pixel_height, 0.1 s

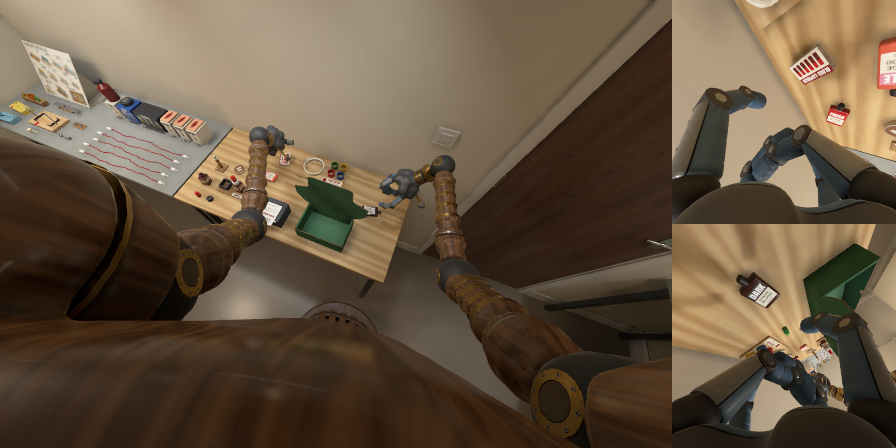R 212 862 570, -64 77 7, -76 -64 9, 0, tips 0 35 115, 45 0 179, 0 -7 139, -45 0 179. L -300 864 896, 2 74 67, -2 67 -74, 0, tips 0 -35 116, 47 0 179, 0 6 139, -47 0 179. Base. Camera 1033, 0 90 44, 100 0 0

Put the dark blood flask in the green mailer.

R381196158500500500500t500499505i500500500m500493490r500500500 L278144156t500501504i501500500m500508490r499500500
